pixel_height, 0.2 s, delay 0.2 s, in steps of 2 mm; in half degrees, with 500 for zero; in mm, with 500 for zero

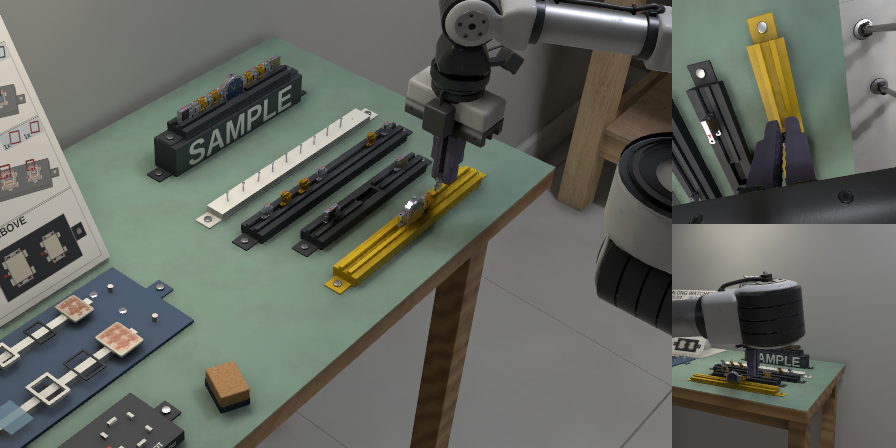R 189 814 1124, 0 100 1, 78 0 -62, 5. Camera 1688, 4 63 78, 100 -7 0

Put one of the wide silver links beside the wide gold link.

R442176432500500500495
